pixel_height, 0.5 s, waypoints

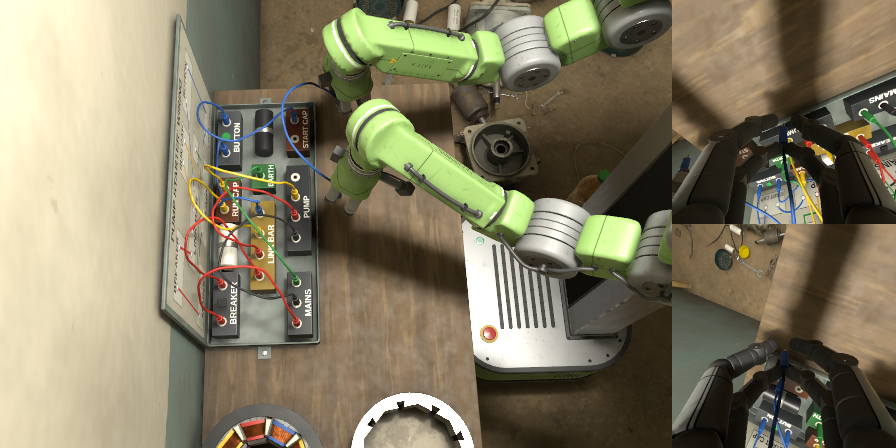R -4 1149 659, -5 97 22, 38 22 -90, 12, tips 18 -14 147, 18 14 147, -18 8 146, -18 -9 147. L -4 1140 460, -19 98 5, -44 -4 -90, 12, tips 18 14 147, 18 -14 147, -18 -9 146, -18 9 146. Base. Camera 1274, -2 94 33, 100 2 0

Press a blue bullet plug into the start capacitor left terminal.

R342088135467531526499i500500500m499491496r497509496 L311165113507476506501i500500500m500510496r497488495 B500500500
